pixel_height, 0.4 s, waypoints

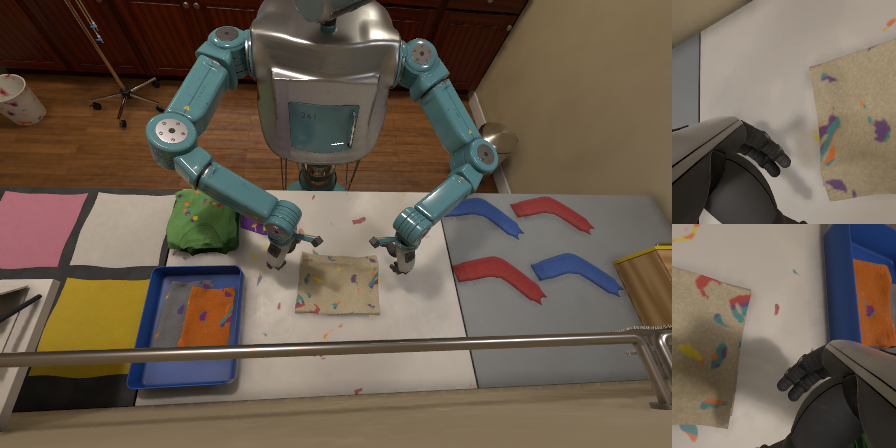R -65 826 320, 25 86 45, -57 51 -64, 62, tips 15 8 125, 22 85 125, 4 85 125. L 230 825 317, -22 86 46, -53 -50 68, 62, tips 15 -8 125, 21 -85 126, 4 -85 126. Base. Camera 905, 8 89 45, 100 -9 0

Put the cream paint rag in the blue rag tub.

R289256086476456509501t500500500i500500500m500500500 L387254087476537492500t500500500i500500500m500500500 B500500500
